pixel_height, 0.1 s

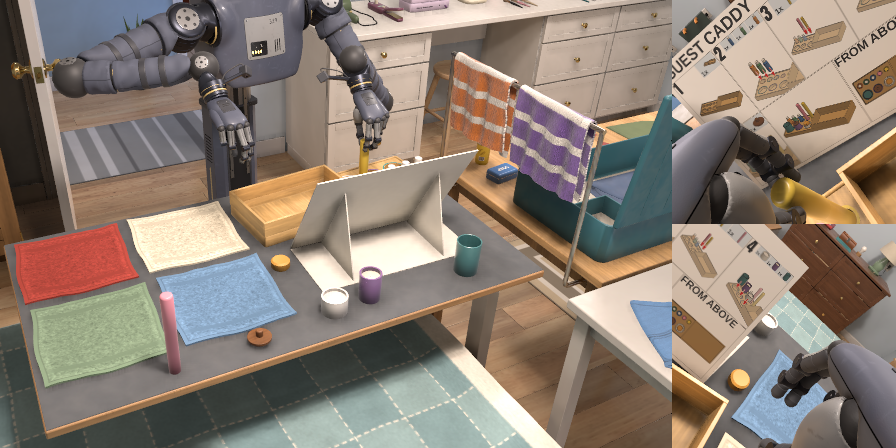R -207 772 1532, 8 99 -11, 58 -14 -80, 36, tips 15 21 124, 24 72 126, 7 73 126, -10 40 66, -22 39 59. L 102 817 1698, -1 100 -2, -50 1 87, 17, tips 15 -29 124, 24 -61 126, 5 -60 125, -10 -43 56, -22 -42 51. Base. Camera 1004, 2 53 85, 100 -3 0

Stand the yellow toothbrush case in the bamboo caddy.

R239153232t500500500i500501500m500500500r500500500l500500500 L364144184500500500485t501484496i498508497m500507497r500500500l501501501 B500500500
